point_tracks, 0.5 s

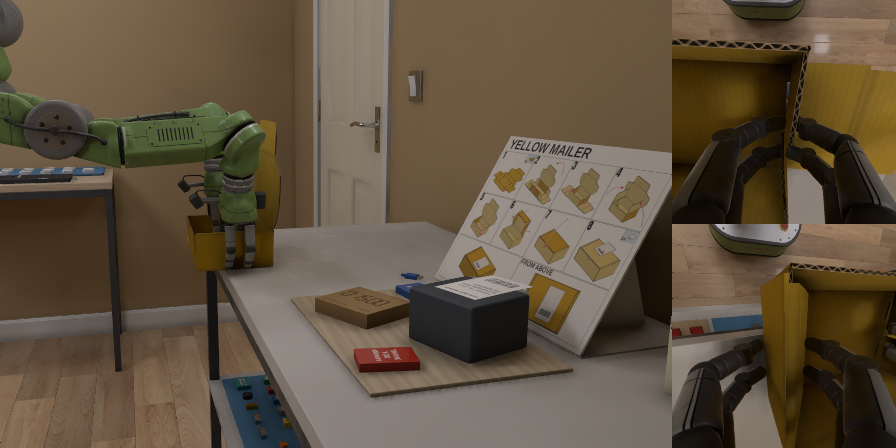R -198 59 1394, -10 86 50, -26 -51 82, 44, tips 18 -30 146, 18 31 146, -18 30 146, -18 -30 146. L -253 27 1590, 6 98 20, -28 -18 94, 0, tips 20 10 144, 18 -4 139, -18 -6 141, -18 7 141. Base. Camera 1123, 0 -98 -18
0: (236.7, 199.6, 1.334)
1: (237.5, 261.5, 1.367)
2: (232.9, 244.0, 1.420)
3: (0.018, -0.030, 0.146)
4: (0.018, 0.031, 0.146)
5: (-0.018, 0.030, 0.146)
6: (-0.018, -0.030, 0.146)
10: (218.3, 182.4, 1.566)
11: (222.6, 233.9, 1.599)
12: (223.8, 235.6, 1.581)
13: (0.020, 0.010, 0.144)
14: (0.018, -0.004, 0.139)
15: (-0.018, -0.006, 0.141)
16: (-0.018, 0.007, 0.141)
base: (0.000, 0.000, 0.000)

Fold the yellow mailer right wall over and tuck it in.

0: (236.2, 198.5, 1.327)
1: (236.8, 259.9, 1.363)
2: (232.8, 244.0, 1.411)
3: (0.018, -0.023, 0.146)
4: (0.018, 0.030, 0.147)
5: (-0.018, 0.030, 0.147)
6: (-0.018, -0.024, 0.146)
10: (217.8, 184.5, 1.566)
11: (222.6, 236.0, 1.600)
12: (223.7, 237.7, 1.581)
13: (0.020, -0.006, 0.137)
14: (0.018, 0.008, 0.133)
15: (-0.018, 0.011, 0.132)
16: (-0.018, -0.010, 0.132)
